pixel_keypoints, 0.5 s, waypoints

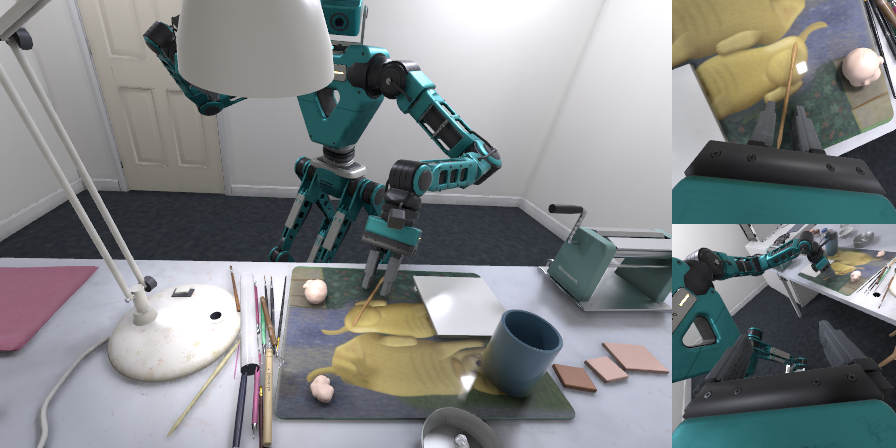R -268 -348 755, 83 56 -1, -44 62 -65, 94. L 77 115 568, -28 96 9, -88 -29 38, 26. Camera 394, 8 -87 -49

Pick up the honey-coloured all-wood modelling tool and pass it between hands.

R354253500 L557502506532588499545596513
